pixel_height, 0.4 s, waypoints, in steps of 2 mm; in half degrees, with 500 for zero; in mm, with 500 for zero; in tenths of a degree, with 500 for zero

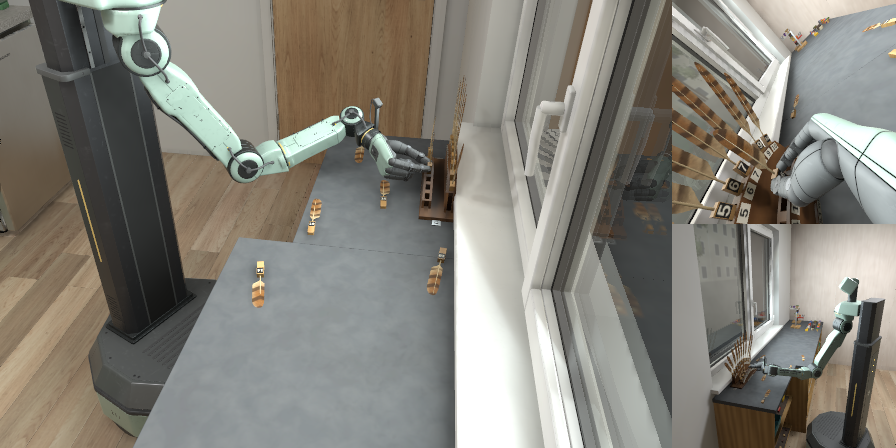R 249 792 1420, 96 20 -18, -22 23 -95, 3, tips 19 38 149, 22 67 151, 8 54 75, -13 52 67. Base. Camera 1643, 0 57 82, 100 -1 0

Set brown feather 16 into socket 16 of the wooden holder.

R423167423500500501497t501503499i501496499m500500500r500499500 B500500500
